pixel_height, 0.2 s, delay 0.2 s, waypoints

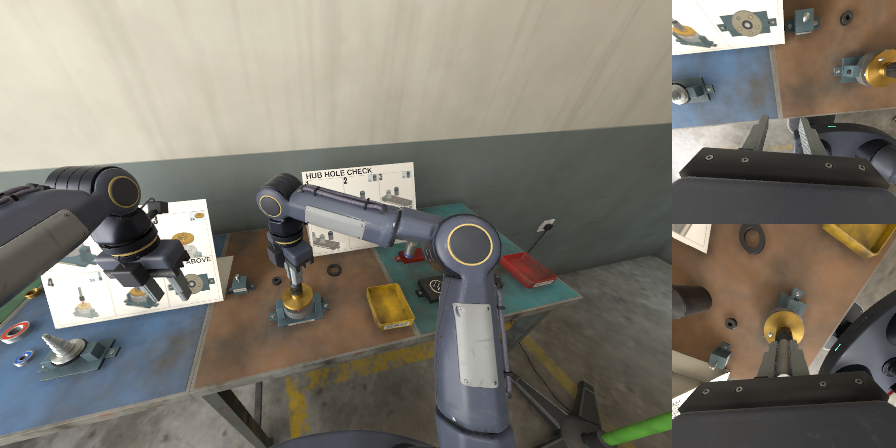R -101 429 362, 0 100 0, 68 0 -73, 16. L -321 370 268, 0 100 0, 100 0 3, 44. Base. Camera 584, 0 60 80, 100 0 0

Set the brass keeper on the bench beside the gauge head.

R293274158500389500484 L170293214500499500500 B501500500
